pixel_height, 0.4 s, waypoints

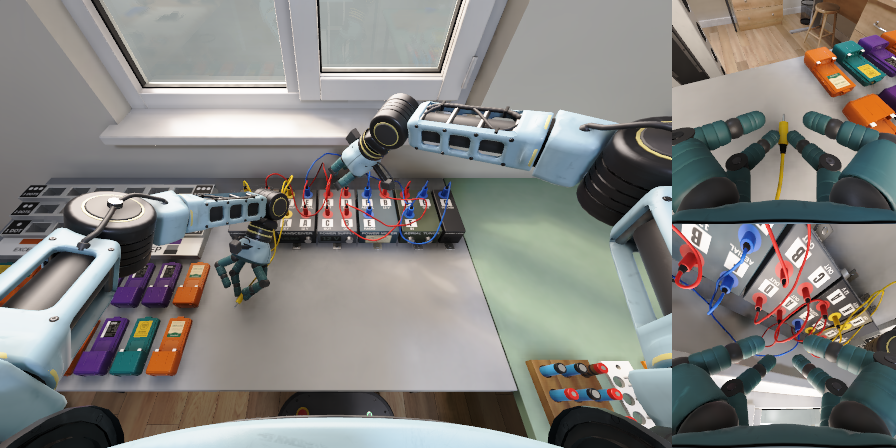R 24 435 476, -34 87 37, -74 -1 -67, 33, tips 19 -24 109, 19 25 109, -19 17 131, -19 -17 131. L -226 578 231, -32 53 -78, -93 0 38, 32, tips 19 24 109, 19 -24 109, -19 -12 132, -19 11 131. Base. Head 0 53. Camera 636, 0 80 60, 100 0 0

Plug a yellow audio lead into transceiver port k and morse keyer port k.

R345174200500500500499t500500500i500499500m500500500r500500500 L237290070500500500501t500500500i500500500m498511496r499488495
